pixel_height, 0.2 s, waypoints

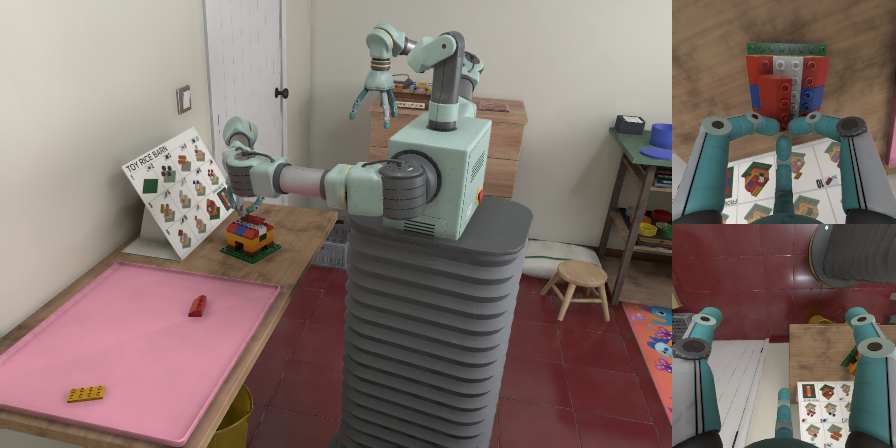R 143 446 1750, 0 100 0, -70 0 -71, 142, tips 0 -82 147, 71 41 147, -71 41 147. L -247 668 1483, 0 100 -1, -5 -1 -100, 13, tips 0 14 133, 12 -7 133, -13 -8 133. Base. Camera 777, 1 42 91, 100 -3 0

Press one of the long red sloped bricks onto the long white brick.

R377117331 L246211114500500500494t500495500i496503500m505503499 B500500500
